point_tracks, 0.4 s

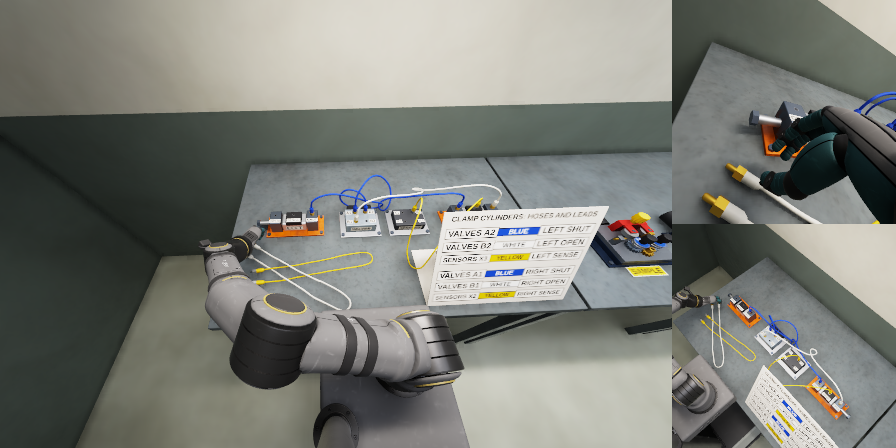R -268 55 734, -23 33 92, 50 -76 40, 23, tips 13 21 104, 20 57 105, 5 57 105. Base. Camera 1544, 0 -59 -81
0: (248.4, 228.5, 0.624)
1: (248.7, 245.2, 0.725)
2: (257.3, 234.7, 0.743)
3: (0.013, 0.021, 0.104)
4: (0.020, 0.057, 0.105)
5: (0.005, 0.057, 0.105)
base: (0.000, 0.000, 0.000)

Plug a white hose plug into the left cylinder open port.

0: (248.6, 228.9, 0.627)
1: (248.4, 245.4, 0.728)
2: (257.0, 235.0, 0.745)
3: (0.013, 0.022, 0.104)
4: (0.020, 0.058, 0.105)
